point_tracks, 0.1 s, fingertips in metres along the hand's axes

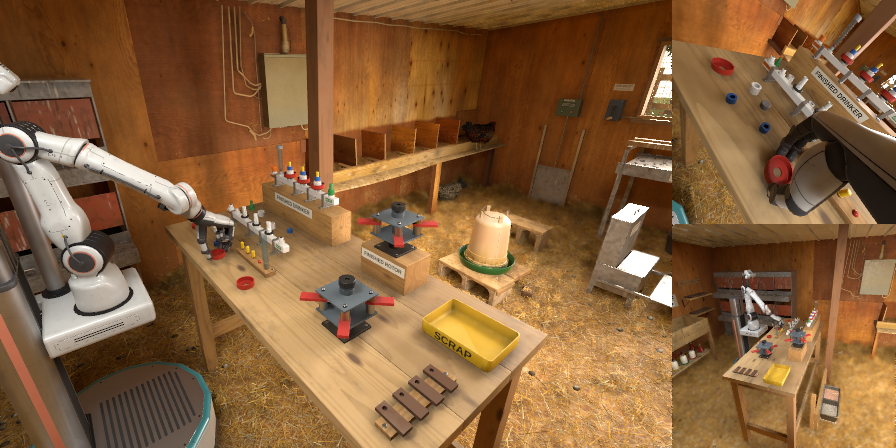R -452 101 1326, 0 91 41, 44 -37 82, 50, tips 22 31 177, 33 101 178, 9 103 178, -14 58 83, -30 58 75. Base. Camera 1522, 0 -91 -41
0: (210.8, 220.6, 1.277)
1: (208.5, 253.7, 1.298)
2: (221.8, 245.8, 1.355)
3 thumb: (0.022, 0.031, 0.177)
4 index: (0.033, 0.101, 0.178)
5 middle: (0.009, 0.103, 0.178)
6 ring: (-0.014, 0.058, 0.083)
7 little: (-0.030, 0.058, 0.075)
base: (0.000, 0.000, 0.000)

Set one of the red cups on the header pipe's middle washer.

0: (211.0, 216.6, 1.273)
1: (210.2, 249.0, 1.300)
2: (220.6, 242.9, 1.345)
3 thumb: (0.022, 0.046, 0.174)
4 index: (0.032, 0.094, 0.176)
5 middle: (0.009, 0.095, 0.176)
6 ring: (-0.015, 0.059, 0.081)
7 little: (-0.030, 0.059, 0.073)
